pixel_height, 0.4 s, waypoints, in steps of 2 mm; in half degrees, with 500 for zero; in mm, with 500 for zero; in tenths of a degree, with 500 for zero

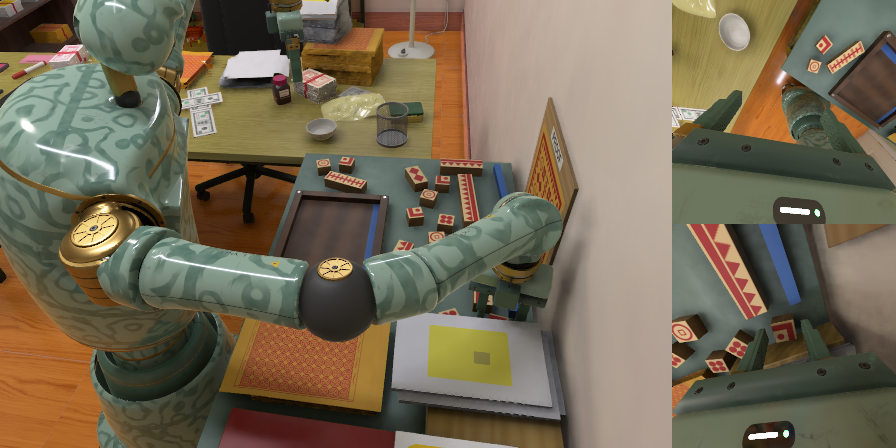R 226 673 492, 0 100 0, 93 0 -37, 47. L -120 470 1036, 0 100 0, 17 0 -99, 110. Base. Camera 1511, -4 68 74, 100 6 0

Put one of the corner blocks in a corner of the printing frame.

R498319415500500500500 L293063521 B500500500
